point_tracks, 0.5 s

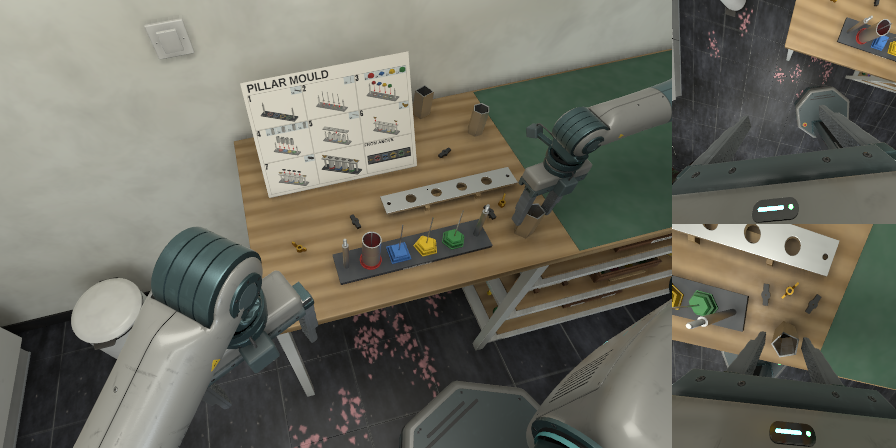R 459 -24 978, 5 56 83, 94 -32 15, 67. L -92 188 562, 5 55 83, 79 -53 31, 128. Base. Camera 897, -5 -55 -83
0: (550.2, 179.6, 0.878)
1: (514.8, 218.5, 0.971)
2: (546.9, 206.8, 0.985)
10: (246.2, 332.7, 0.463)
11: (310.6, 329.0, 0.585)
12: (218.5, 399.2, 0.539)
base: (0.000, 0.000, 0.000)

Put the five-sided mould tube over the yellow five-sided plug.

0: (550.5, 179.6, 0.878)
1: (521.4, 216.3, 0.973)
2: (541.2, 209.1, 0.982)
10: (246.1, 332.8, 0.463)
11: (310.6, 329.1, 0.585)
12: (218.5, 399.3, 0.539)
